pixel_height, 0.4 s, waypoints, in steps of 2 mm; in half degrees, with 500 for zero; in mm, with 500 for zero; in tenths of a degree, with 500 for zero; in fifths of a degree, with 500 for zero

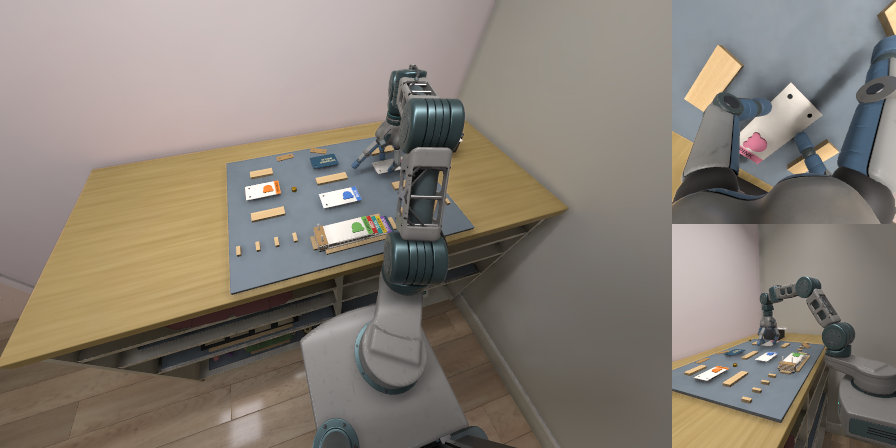R 184 548 692, 0 100 0, -29 0 96, 52, tips 0 -35 158, 124 0 138, 0 35 158, -124 0 138. Base. Head -17 53. Camera 1545, 0 80 60, 100 0 0

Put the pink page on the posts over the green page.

R386161498500500500488t500506500i500500499m500494500r500500499 B500500500
